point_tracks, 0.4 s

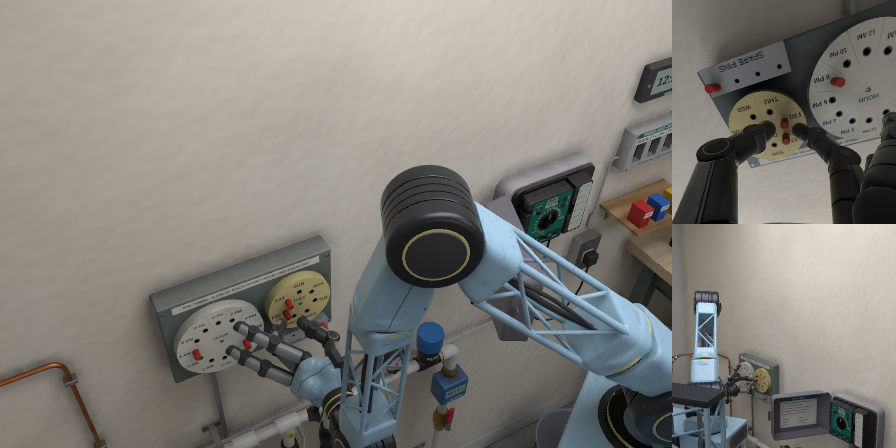R -79 196 1283, -45 -60 66, -84 3 -55, 21, tips 0 -23 176, 30 124 158, 0 21 178, -30 124 157. Base. Camera 2216, 0 -74 -67
0: (321.0, 373.2, 1.203)
1: (302.6, 325.0, 1.294)
2: (283.8, 327.5, 1.272)
3: (0.000, -0.023, 0.176)
4: (0.030, 0.124, 0.158)
5: (0.000, 0.021, 0.178)
6: (-0.030, 0.124, 0.157)
base: (0.000, 0.000, 0.000)

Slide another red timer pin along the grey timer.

0: (318.2, 367.0, 1.211)
1: (300.4, 319.6, 1.303)
2: (280.7, 322.1, 1.279)
3: (0.000, -0.024, 0.176)
4: (0.030, 0.125, 0.157)
5: (0.000, 0.022, 0.178)
6: (-0.030, 0.125, 0.157)
